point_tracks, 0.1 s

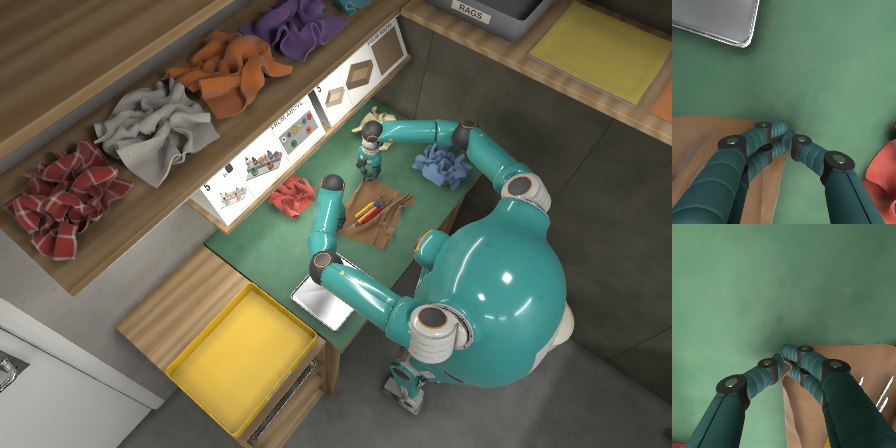R 115 -180 1738, -2 52 86, 84 47 -27, 0, tips 0 -4 146, 12 4 147, -12 7 147. L -13 2 1628, -1 50 86, -91 -36 20, 0, tips 0 5 145, 12 -4 147, -12 -1 145. Base. Camera 1422, 1 -51 -86
0: (368.8, 153.1, 1.635)
1: (363.9, 172.8, 1.740)
2: (368.6, 175.2, 1.735)
3: (0.000, -0.004, 0.146)
4: (0.012, 0.004, 0.147)
5: (-0.012, 0.007, 0.147)
10: (331.5, 205.0, 1.524)
11: (328.7, 222.6, 1.630)
12: (334.0, 224.7, 1.626)
13: (0.000, 0.005, 0.145)
14: (0.012, -0.004, 0.147)
15: (-0.012, -0.001, 0.145)
base: (0.000, 0.000, 0.000)

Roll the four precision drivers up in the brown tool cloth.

0: (369.4, 152.8, 1.632)
1: (364.5, 172.6, 1.737)
2: (369.2, 175.0, 1.732)
3: (0.000, 0.012, 0.138)
4: (0.012, -0.007, 0.141)
5: (-0.012, -0.006, 0.141)
10: (331.7, 204.8, 1.522)
11: (328.9, 222.5, 1.627)
12: (334.1, 224.6, 1.623)
13: (0.000, -0.008, 0.139)
14: (0.012, 0.007, 0.141)
15: (-0.012, 0.006, 0.142)
